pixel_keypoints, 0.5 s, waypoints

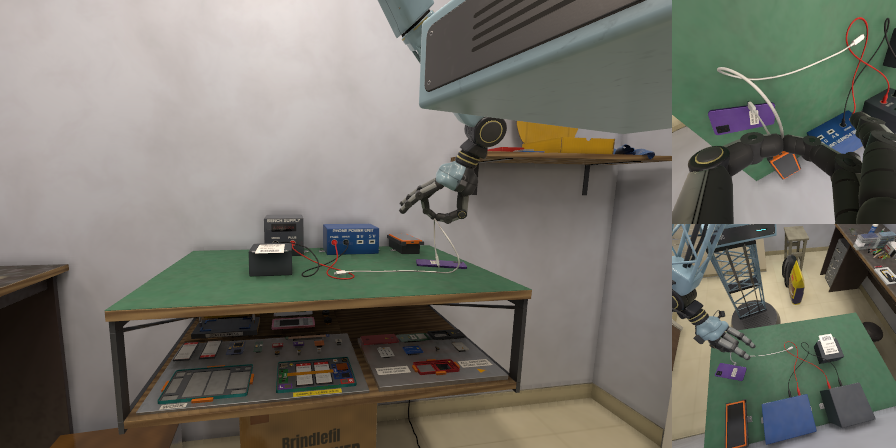R 297 -18 916, -33 83 44, -90 -42 12, 0, tips 0 -12 158, 30 95 176, 0 6 162, -30 99 175. Camera 1076, 1 -99 -12

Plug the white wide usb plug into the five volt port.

R587441594569491575564486569t500503499i500501500m500493496r500497501
